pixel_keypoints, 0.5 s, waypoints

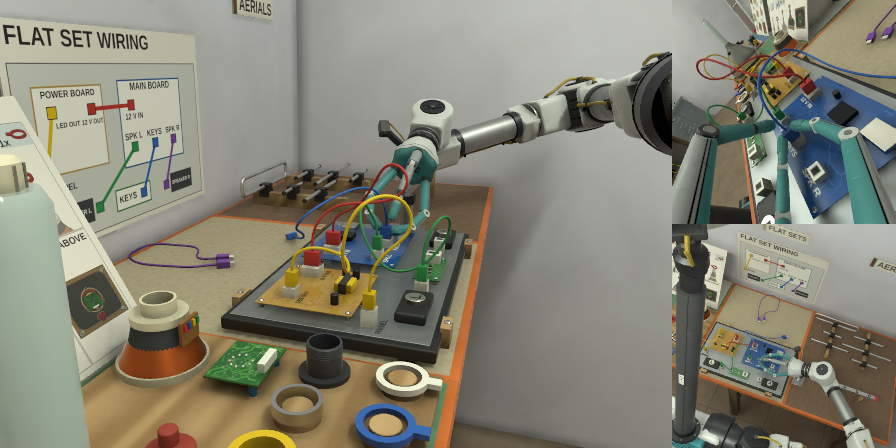R 83 -1 823, -34 66 -67, -15 66 73, 18, tips 0 -20 199, 14 8 201, -10 3 202. Base. Camera 1042, 1 -96 -29

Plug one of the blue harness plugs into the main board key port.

R573425498554486504551502491t500500500i480491493m519499493 B500500500
